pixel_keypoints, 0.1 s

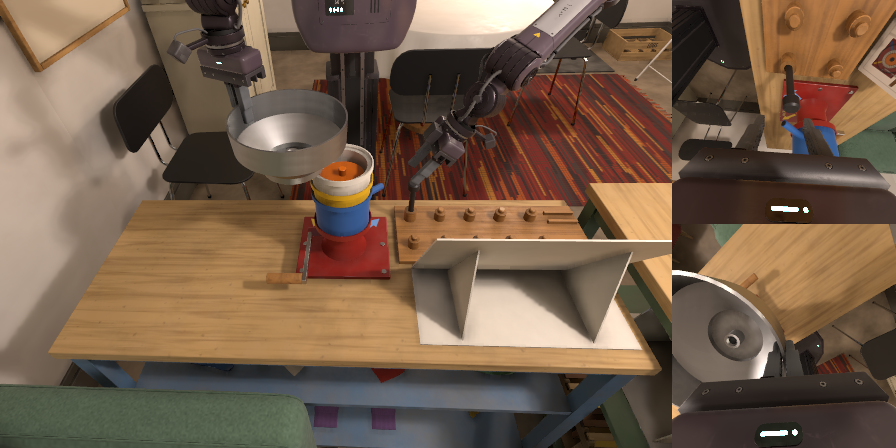R -174 -207 712, 8 72 69, -83 -33 44, 5. L 187 -127 876, -53 58 62, -4 71 -70, 55. Base. Camera 691, -4 -71 -70

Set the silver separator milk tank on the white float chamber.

R418231506438331506430329502 L615362500 B500500500
